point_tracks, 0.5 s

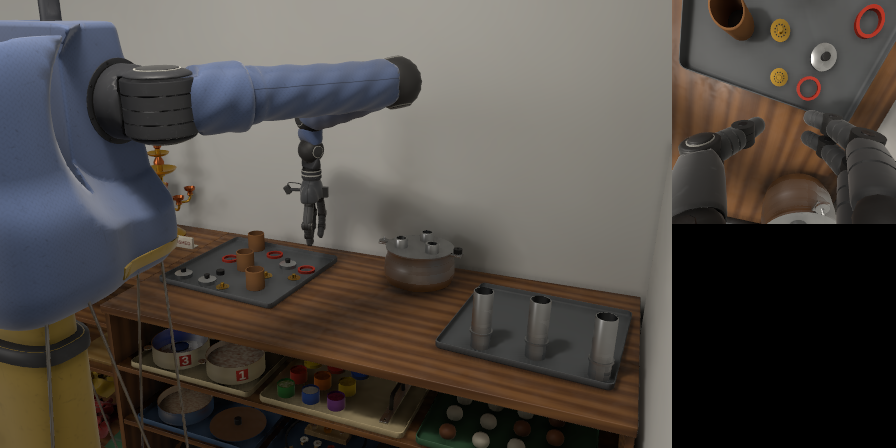R -70 32 1984, 1 94 33, 21 -33 92, 49, tips 0 -37 177, 15 35 178, -15 35 178. Base. Camera 823, -1 -95 -32
0: (311.1, 195.9, 1.945)
1: (309.2, 237.5, 1.952)
2: (314.7, 229.8, 2.016)
3: (0.000, -0.037, 0.177)
4: (0.015, 0.035, 0.178)
5: (-0.015, 0.035, 0.178)
base: (0.000, 0.000, 0.000)

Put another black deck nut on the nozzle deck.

0: (264.6, 201.6, 1.973)
1: (267.4, 242.6, 1.981)
2: (265.4, 234.9, 2.045)
3: (0.000, -0.036, 0.177)
4: (0.015, 0.036, 0.178)
5: (-0.015, 0.036, 0.178)
